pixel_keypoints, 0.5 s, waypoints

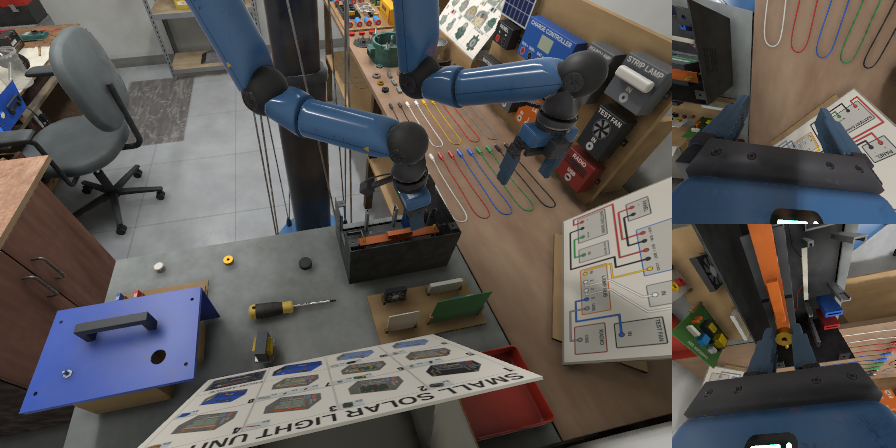R 178 -11 751, 24 58 78, -21 -75 63, 25. L 422 -112 736, 1 64 76, 98 -16 12, 94. Base. Camera 726, -1 -64 -76

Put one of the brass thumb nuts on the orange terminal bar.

R597436516600494524597485503 L712355500709418500663429500 B500500500
